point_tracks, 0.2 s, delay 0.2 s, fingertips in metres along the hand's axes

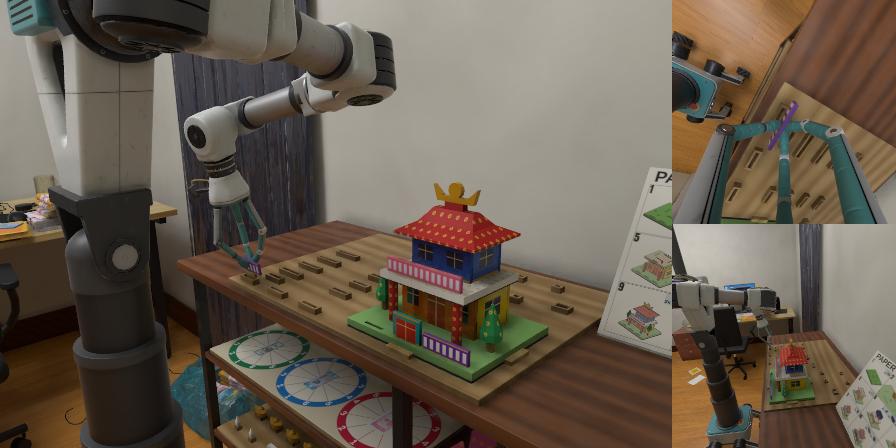R -185 79 1162, 21 89 40, 73 -41 55, 2, tips 0 -11 200, 5 3 199, -4 3 199. Base. Camera 432, -4 -97 -26
0: (233.5, 209.3, 1.114)
1: (244.9, 262.1, 1.156)
2: (253.3, 257.4, 1.168)
3 thumb: (0.000, -0.011, 0.200)
4 index: (0.005, 0.003, 0.199)
5 middle: (-0.004, 0.003, 0.199)
base: (0.000, 0.000, 0.000)

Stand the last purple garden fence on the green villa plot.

0: (252.5, 201.6, 1.048)
1: (264.4, 257.6, 1.091)
2: (272.2, 253.2, 1.102)
3 thumb: (0.000, -0.002, 0.197)
4 index: (-0.004, -0.003, 0.195)
5 middle: (0.006, -0.004, 0.194)
